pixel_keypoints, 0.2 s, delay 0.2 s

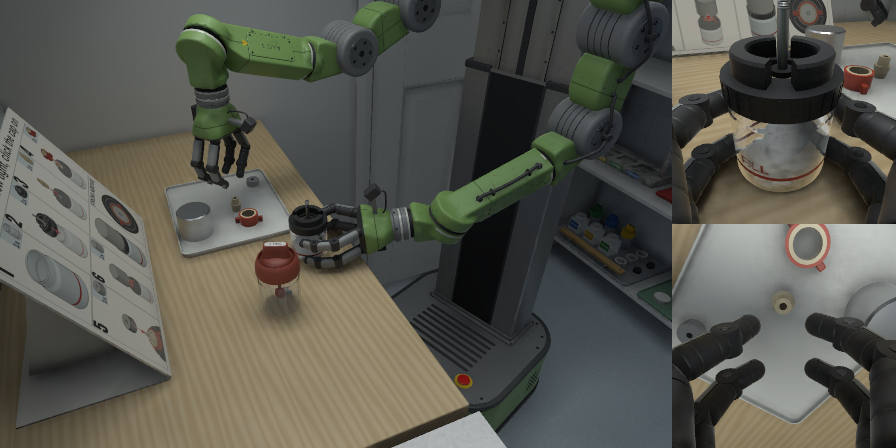R -220 -98 989, 1 82 58, -49 50 -71, 29, tips 19 -23 146, 18 22 146, -18 23 146, -18 -23 147. L -47 25 904, -99 15 6, -4 -57 82, 57, tips 18 35 145, 18 -39 147, -18 -39 147, -18 35 145. Base. Camera 571, -1 -82 -58

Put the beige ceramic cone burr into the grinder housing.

R383371527400443527383461523t500500500i500500500m500500500r500500500 L539506501473505494473535508t500469490i500546482m500547482r500456483 B500500500
